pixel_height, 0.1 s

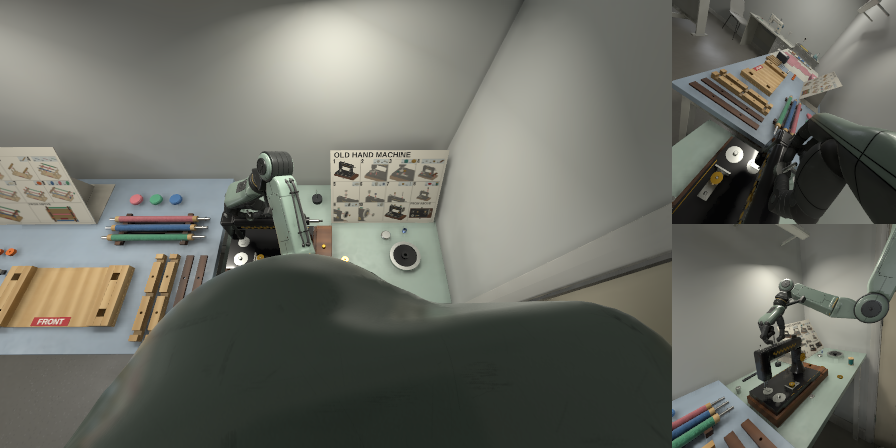R -272 740 418, -1 100 2, -100 -1 5, 12, tips 22 34 129, 23 76 131, 8 54 76, -14 52 68. Base. Camera 982, 0 88 47, 100 0 0

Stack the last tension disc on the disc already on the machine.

R247212259500499500503t500497500i499504500m500499505r500498504 B500500500
